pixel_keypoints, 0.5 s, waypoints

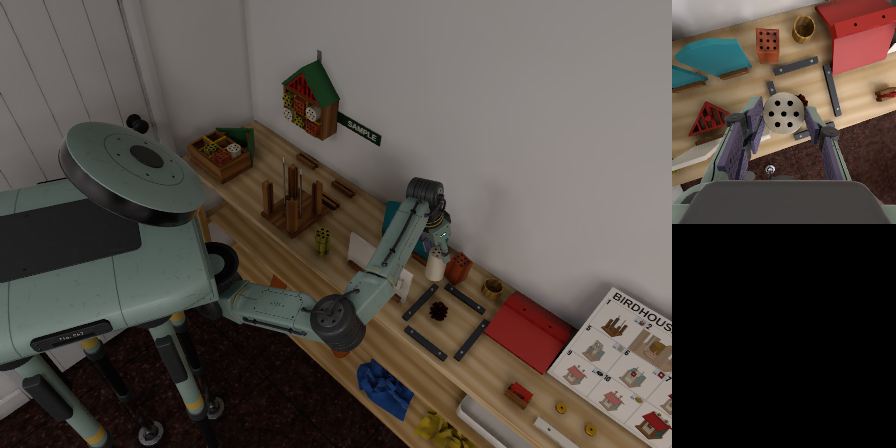R 279 73 1248, 30 59 75, 50 58 -65, 50. Base. Camera 1187, 6 -68 -73

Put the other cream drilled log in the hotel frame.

R561430542557462538575474551 B500500501
